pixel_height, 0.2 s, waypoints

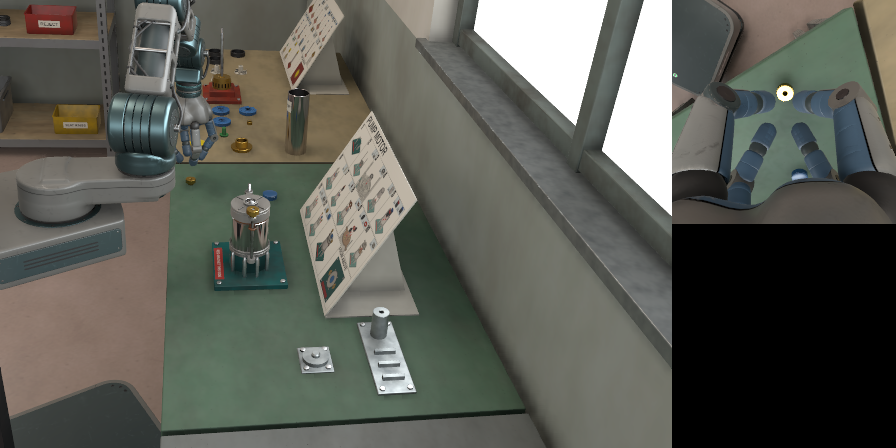R -293 836 1725, 0 100 0, 91 0 41, 32, tips 0 -26 157, 26 0 157, 0 25 158, -26 0 157. Base. Camera 919, 4 50 86, 100 -8 0

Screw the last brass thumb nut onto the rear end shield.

R189165051500500500505t500497500i503500500m500503500r497500500 B500500500
